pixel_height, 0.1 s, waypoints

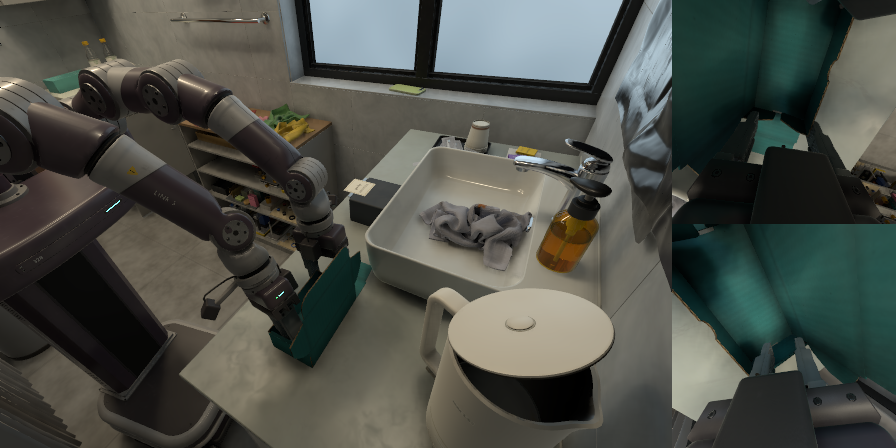R -110 506 300, 33 90 -28, 65 -43 -63, 32. L -51 511 441, 11 99 -12, -87 15 46, 70. Base. Camera 559, -5 64 76, 100 7 0

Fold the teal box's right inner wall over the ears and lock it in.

R293337048500498502499 L328276040501500502501 B500500500
